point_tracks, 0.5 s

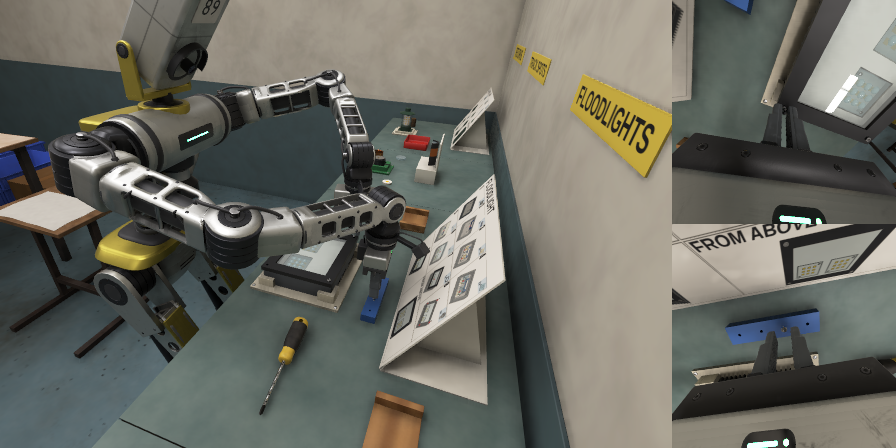R 87 143 780, -4 86 50, -28 47 -83, 20. L 49 16 939, -4 86 51, -99 -11 12, 8. Base. Camera 566, 4 -86 -50
0: (379.8, 242.0, 0.719)
1: (375.9, 281.6, 0.797)
2: (372.5, 292.8, 0.763)
10: (356.6, 188.1, 0.878)
11: (348.3, 228.3, 0.941)
12: (358.6, 229.5, 0.937)
base: (0.000, 0.000, 0.000)

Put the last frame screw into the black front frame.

0: (378.9, 249.8, 0.729)
1: (375.1, 288.1, 0.806)
2: (371.8, 299.5, 0.773)
10: (356.5, 191.1, 0.883)
11: (349.7, 231.1, 0.945)
12: (357.1, 232.0, 0.942)
